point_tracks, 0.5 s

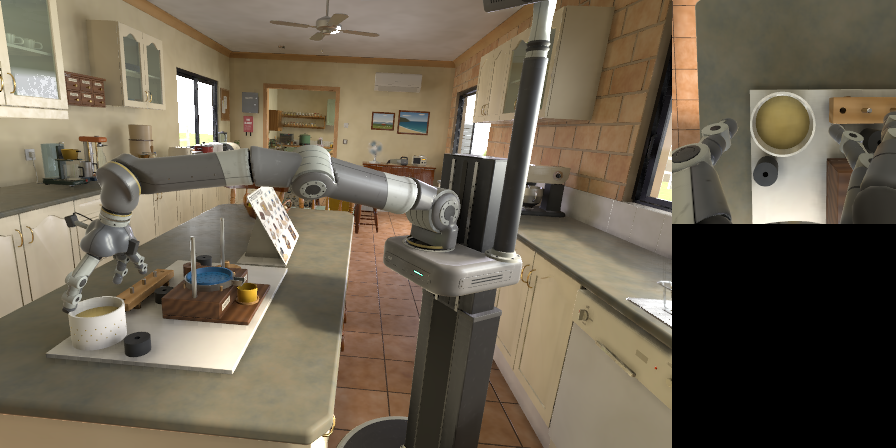R -553 149 878, -38 89 27, 12 -24 96, 126, tips 0 -75 176, 30 125 157, 0 73 178, -30 124 157. Base. Camera 1426, 5 -97 -24
0: (107.5, 242.1, 0.846)
1: (71.0, 301.0, 0.808)
2: (117.2, 275.6, 0.948)
3: (0.000, -0.075, 0.176)
4: (0.030, 0.125, 0.157)
5: (0.000, 0.073, 0.178)
6: (-0.030, 0.124, 0.157)
base: (0.000, 0.000, 0.000)

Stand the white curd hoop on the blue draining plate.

0: (108.2, 247.4, 0.850)
1: (71.4, 306.2, 0.811)
2: (117.5, 280.3, 0.952)
4: (0.030, 0.125, 0.156)
5: (0.000, 0.074, 0.178)
6: (-0.030, 0.125, 0.157)
